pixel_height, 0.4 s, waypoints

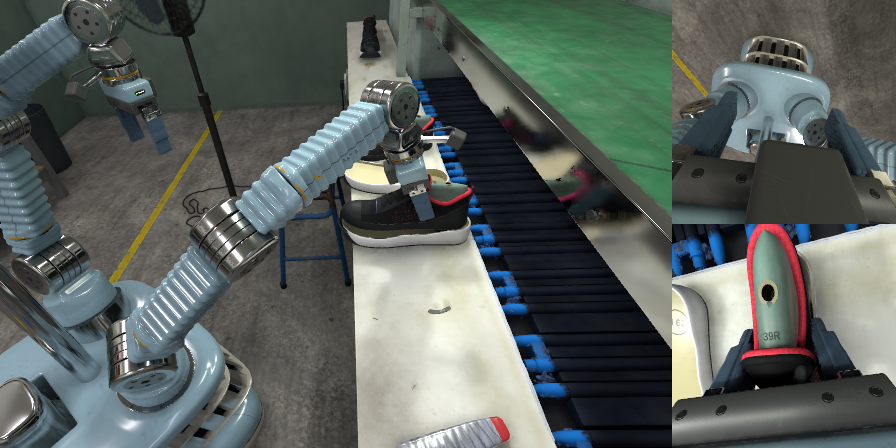R 148 442 565, 34 94 4, -3 6 -100, 54. L -404 328 670, 0 100 0, 80 0 -60, 94. Camera 524, -4 65 76, 100 6 0

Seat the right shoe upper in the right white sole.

R423207070500501500491 L148139196500500500500
